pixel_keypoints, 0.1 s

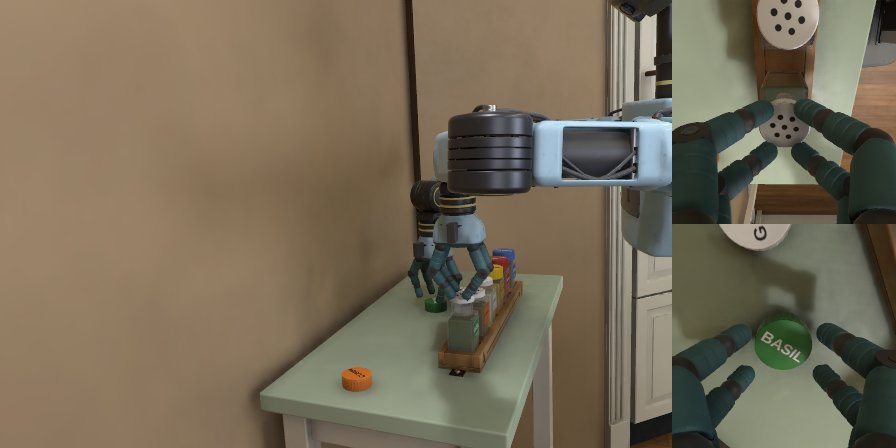R 223 155 1285, 8 98 17, 56 10 -82, 46, tips 18 -31 131, 19 32 131, -19 31 131, -19 -32 131. L 215 112 981, 7 98 16, 90 1 -45, 13, tips 20 15 129, 19 -15 129, -19 -13 129, -19 14 129. Base. Camera 420, -7 -98 -17

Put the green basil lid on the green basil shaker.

R595534502589608499607615505t500505500i500495500m500495500r500505500 L620502501629604504618603498t499490496i500518492m500518492r500482492 B500500500
